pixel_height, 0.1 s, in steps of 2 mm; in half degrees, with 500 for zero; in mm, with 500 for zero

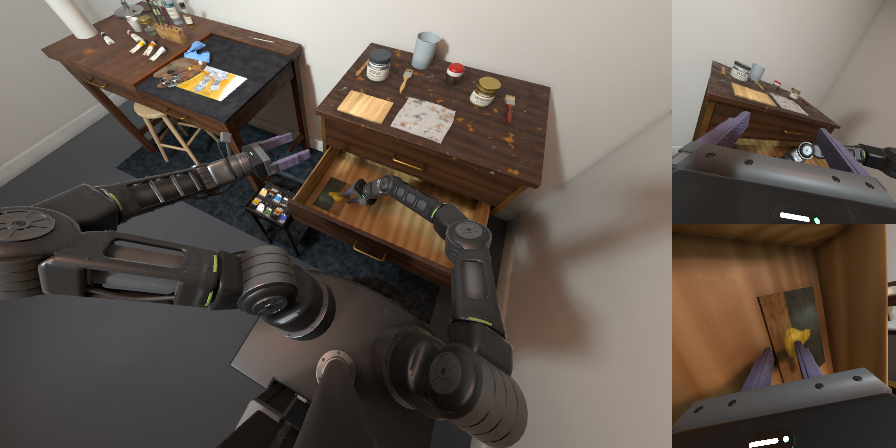R 49 848 573, -57 76 30, -67 -65 36, 35. L -116 480 507, 85 7 53, 53 -24 -82, 110. Camera 1418, 0 89 46, 100 0 0

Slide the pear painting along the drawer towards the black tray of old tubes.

R343195285500500500499 L296145469500500500500
